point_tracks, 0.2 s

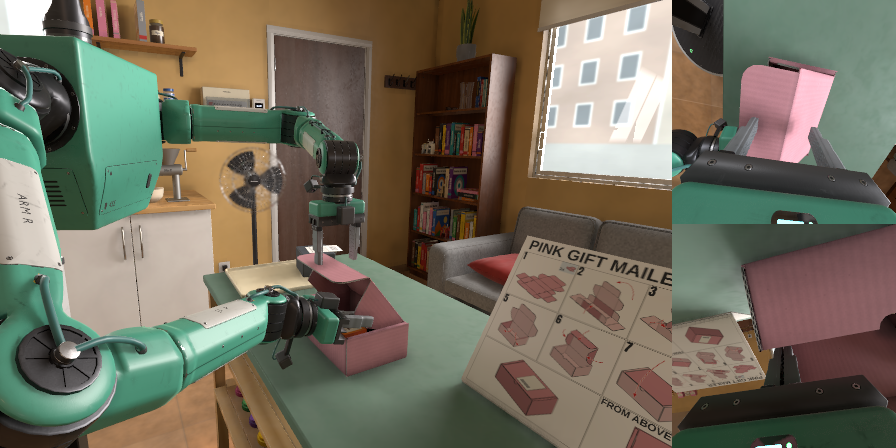R 56 186 750, 85 16 50, -46 -21 86, 2. L 1 69 833, -2 98 20, 87 -9 49, 74. Base. Camera 436, 1 -98 -21
0: (309.0, 316.8, 0.690)
1: (366.9, 321.6, 0.740)
2: (360.9, 316.8, 0.759)
10: (336.2, 199.8, 0.808)
11: (353.8, 252.4, 0.856)
12: (315.7, 258.0, 0.809)
base: (0.000, 0.000, 0.000)

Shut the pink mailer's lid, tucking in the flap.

0: (309.0, 316.4, 0.691)
1: (366.7, 321.2, 0.741)
2: (361.2, 316.8, 0.759)
10: (338.6, 207.6, 0.815)
11: (356.0, 259.1, 0.863)
12: (318.7, 265.4, 0.817)
